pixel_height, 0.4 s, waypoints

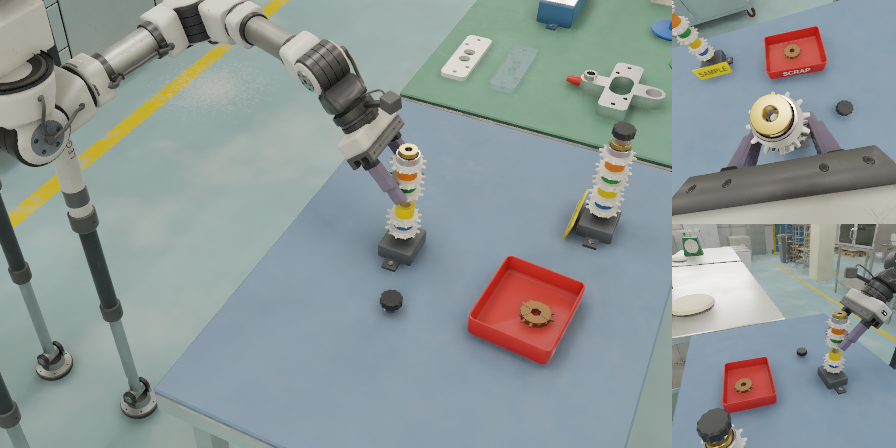R 107 796 996, 58 75 -31, -46 -1 -89, 58. Camera 936, 0 66 75, 100 0 0

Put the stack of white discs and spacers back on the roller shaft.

R405193120500500500490
